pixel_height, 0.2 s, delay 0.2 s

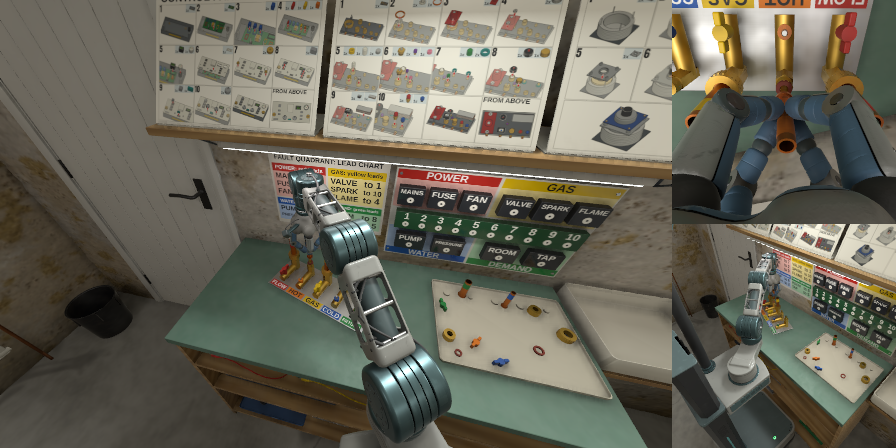R -95 585 617, 0 100 0, -24 0 97, 9, tips 0 -13 158, 15 0 157, 0 15 158, -14 0 156. Base. Camera 735, 0 61 79, 100 0 0

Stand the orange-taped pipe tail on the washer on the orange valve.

R308250135500500500491t500511494i486502492m501483491r513502493 B500500500
